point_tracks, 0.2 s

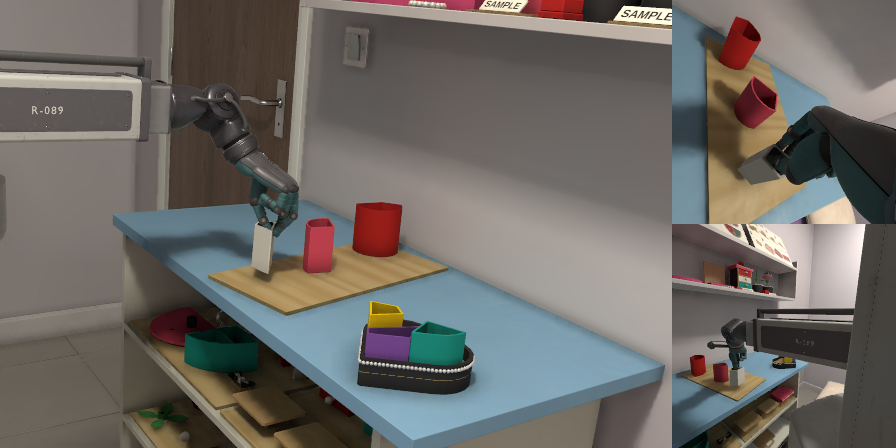R -110 8 1408, -8 98 19, 100 8 3, 0, tips 15 42 121, 24 55 121, 6 55 122, -8 28 66, -16 31 57. Base. Camera 490, 8 -96 -27
0: (276.8, 158.8, 1.386)
1: (266.1, 226.9, 1.408)
2: (277.6, 227.9, 1.409)
3: (0.015, 0.042, 0.121)
4: (0.024, 0.055, 0.121)
5: (0.006, 0.055, 0.122)
6: (-0.008, 0.028, 0.066)
7: (-0.016, 0.031, 0.057)
base: (0.000, 0.000, 0.000)

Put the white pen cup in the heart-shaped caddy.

0: (288.4, 153.2, 1.362)
1: (277.6, 222.8, 1.384)
2: (289.3, 223.3, 1.387)
3: (0.017, 0.055, 0.116)
4: (0.022, 0.048, 0.119)
5: (0.005, 0.048, 0.118)
6: (-0.008, 0.028, 0.064)
